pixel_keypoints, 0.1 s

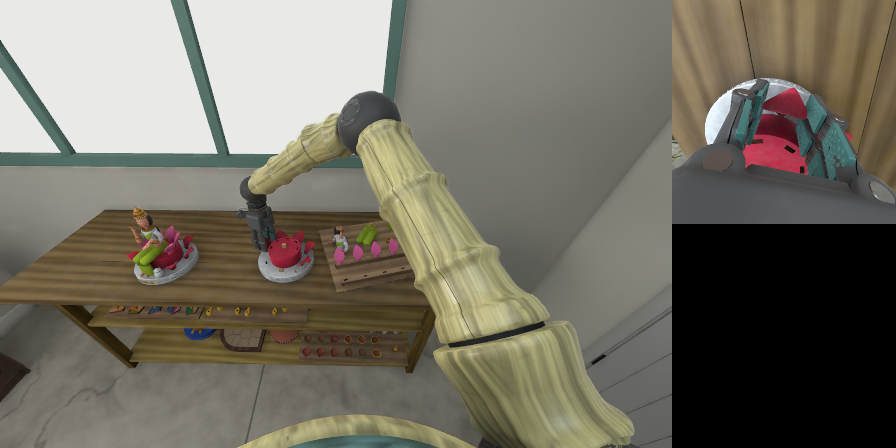R -271 70 936, 0 80 60, 39 -55 74, 45. Base. Head -19 38. Camera 702, 0 -79 -61

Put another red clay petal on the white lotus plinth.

R425491507425534511434522502
